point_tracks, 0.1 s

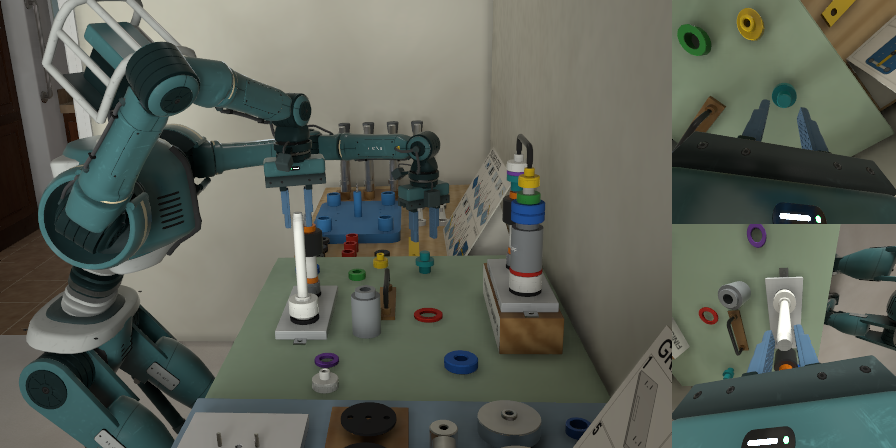R -71 -7 1305, 5 95 31, -99 8 -8, 28. L 205 25 1601, 4 95 30, 91 -16 39, 40. Base. Camera 596, -5 -95 -29
0: (292.8, 157.3, 1.268)
1: (310.0, 218.2, 1.307)
2: (284.7, 220.3, 1.303)
10: (422.8, 183.5, 1.566)
11: (434.0, 231.5, 1.613)
12: (412.0, 235.8, 1.589)
base: (0.000, 0.000, 0.000)

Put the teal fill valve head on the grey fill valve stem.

0: (292.8, 157.8, 1.268)
1: (308.3, 217.5, 1.316)
2: (285.3, 222.1, 1.295)
10: (422.8, 183.5, 1.566)
11: (434.1, 231.5, 1.613)
12: (412.0, 235.8, 1.590)
